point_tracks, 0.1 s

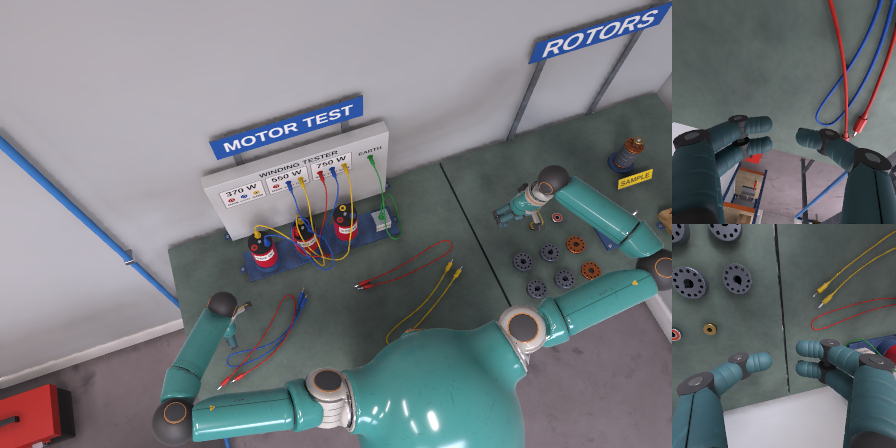R 478 -11 1478, -16 40 90, -95 20 -26, 23, tips 0 -20 129, 12 19 131, -12 19 130. L -316 305 1510, -17 45 88, 52 80 -30, 22, tips 0 20 129, 12 -19 131, -12 -19 130. Base. Camera 1548, -5 -43 -90
0: (528.8, 200.1, 1.370)
1: (514.1, 217.6, 1.484)
2: (500.9, 220.6, 1.473)
3: (0.000, -0.020, 0.129)
4: (0.012, 0.019, 0.131)
5: (-0.012, 0.019, 0.130)
10: (222.7, 318.5, 1.405)
11: (226.7, 337.1, 1.504)
12: (219.9, 324.3, 1.516)
13: (0.000, 0.020, 0.129)
14: (0.012, -0.019, 0.131)
15: (-0.012, -0.019, 0.130)
base: (0.000, 0.000, 0.000)

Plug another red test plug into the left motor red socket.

0: (528.8, 200.0, 1.370)
1: (514.2, 217.6, 1.484)
2: (500.9, 220.5, 1.473)
3: (0.000, -0.021, 0.129)
10: (223.6, 319.8, 1.413)
11: (227.6, 338.4, 1.512)
12: (220.7, 325.5, 1.525)
13: (0.000, 0.021, 0.129)
